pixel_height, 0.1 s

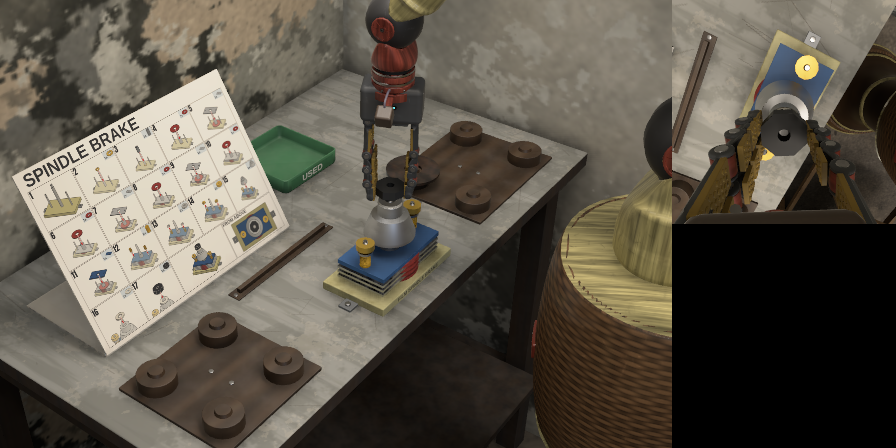R 78 896 1353, 0 100 0, 99 0 -15, 43. Base. Camera 1072, 0 58 81, 100 1 0

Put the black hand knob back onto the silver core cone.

R389183175500560500491 B500500500
